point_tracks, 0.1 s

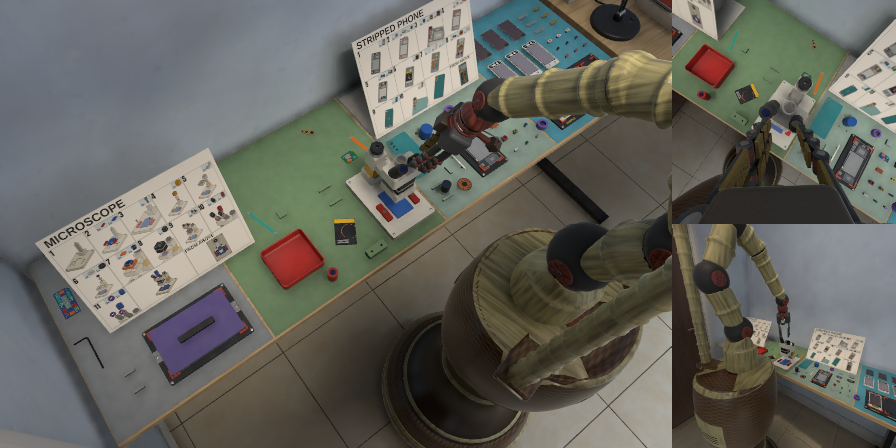R 205 -160 1230, -33 25 91, 33 -87 36, 40. Base. Camera 2092, 3 -46 -89
0: (450.0, 133.8, 1.121)
1: (419.4, 165.3, 1.219)
2: (426.2, 144.1, 1.241)
base: (0.000, 0.000, 0.000)

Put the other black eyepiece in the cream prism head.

0: (452.9, 130.2, 1.125)
1: (420.4, 160.6, 1.223)
2: (434.1, 144.4, 1.247)
